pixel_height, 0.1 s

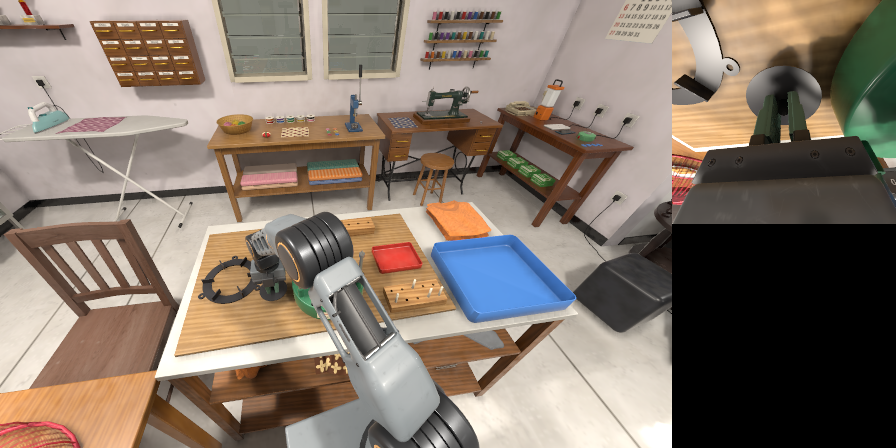R -201 681 500, -1 100 -2, 98 1 18, 13. Base. Camera 744, 0 64 76, 100 0 0

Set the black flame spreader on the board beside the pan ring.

R273289043500500500497 B500500500
